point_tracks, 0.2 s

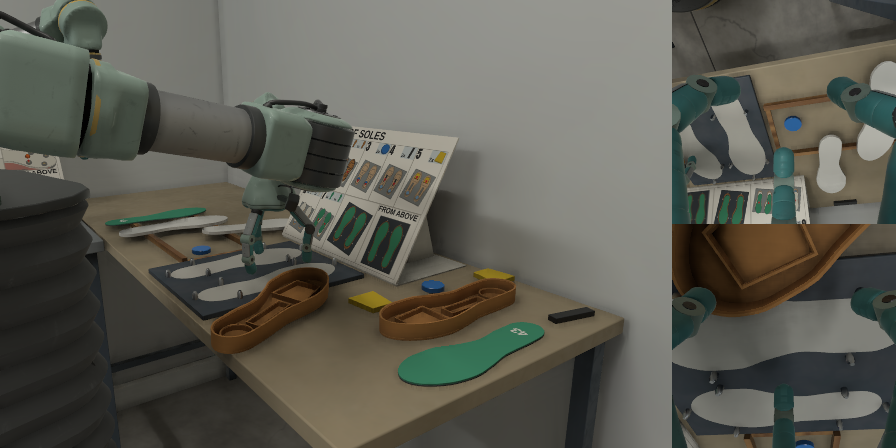R -114 56 983, 1 96 26, -100 1 -1, 104, tips 0 -60 147, 52 30 147, -52 30 147. L -468 -147 1074, 1 97 26, -82 -14 55, 70, tips 0 43 146, 37 -21 147, -37 -21 147. Base. Camera 1176, -1 -97 -26
0: (268.5, 188.7, 0.952)
1: (306.1, 254.1, 0.984)
2: (236.6, 255.1, 0.983)
3: (0.000, -0.060, 0.147)
4: (0.052, 0.030, 0.147)
5: (-0.052, 0.030, 0.147)
10: (87.1, 84.3, 1.043)
11: (82.0, 146.4, 1.099)
12: (108.7, 149.2, 1.049)
13: (0.000, 0.043, 0.146)
14: (0.037, -0.021, 0.147)
15: (-0.037, -0.021, 0.147)
base: (0.000, 0.000, 0.000)

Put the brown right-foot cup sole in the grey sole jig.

0: (274.9, 187.3, 0.887)
1: (315.5, 254.8, 0.936)
2: (236.0, 260.1, 0.907)
3: (0.000, -0.065, 0.147)
4: (0.056, 0.032, 0.147)
5: (-0.056, 0.032, 0.147)
10: (87.2, 84.1, 1.042)
11: (81.9, 146.2, 1.098)
12: (108.8, 149.1, 1.048)
14: (0.037, -0.021, 0.146)
15: (-0.037, -0.021, 0.146)
